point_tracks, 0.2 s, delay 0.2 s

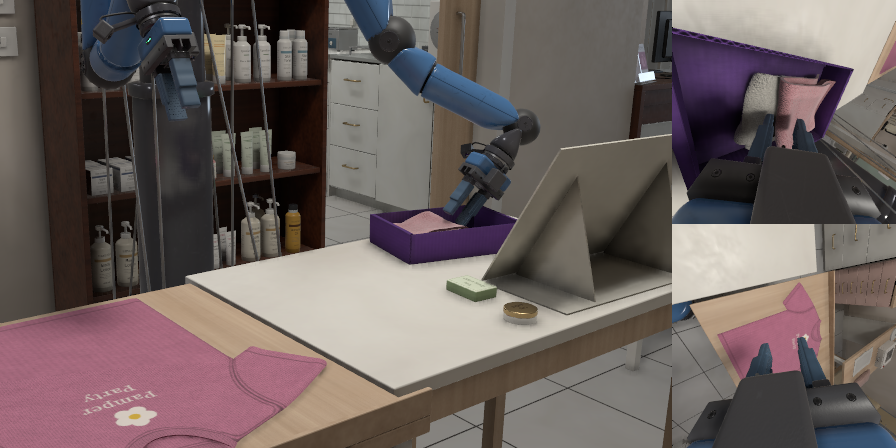R -228 -175 1273, 29 94 -16, 54 -29 -79, 38. L 246 -21 1739, -60 80 -6, -68 -55 -48, 30. Base. Camera 1272, 2 -97 -26
0: (161.2, 32.0, 1.291)
1: (174.2, 113.2, 1.296)
2: (189.6, 97.4, 1.250)
10: (490.8, 166.0, 1.746)
11: (448.4, 206.0, 1.727)
12: (463.5, 219.6, 1.751)
base: (0.000, 0.000, 0.000)

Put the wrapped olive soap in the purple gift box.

0: (160.8, 32.2, 1.291)
1: (173.9, 113.4, 1.296)
2: (189.3, 97.5, 1.249)
10: (487.6, 150.0, 1.732)
11: (448.5, 195.3, 1.720)
12: (467.2, 207.4, 1.747)
